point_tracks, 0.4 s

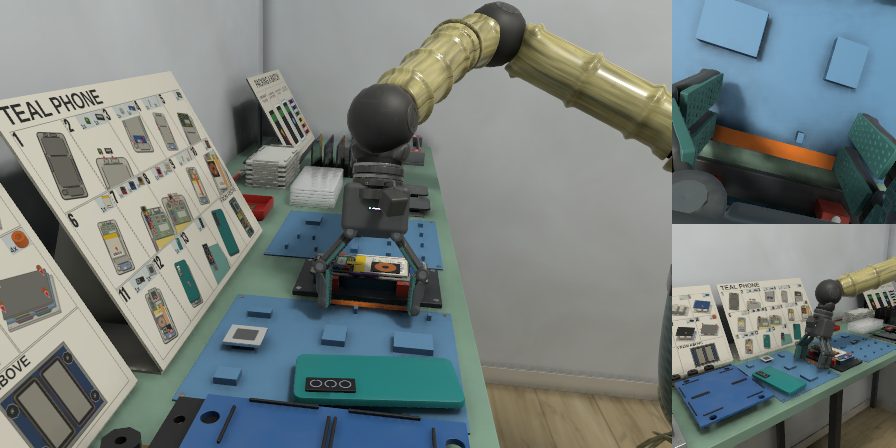R 41 99 683, -8 100 0, -99 -7 9, 97. Camera 338, 4 -94 -34
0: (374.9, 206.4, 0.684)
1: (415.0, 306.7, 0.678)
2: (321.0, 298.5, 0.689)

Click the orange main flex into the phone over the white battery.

0: (381.0, 176.5, 0.705)
1: (416.0, 273.2, 0.700)
2: (332.3, 266.2, 0.709)
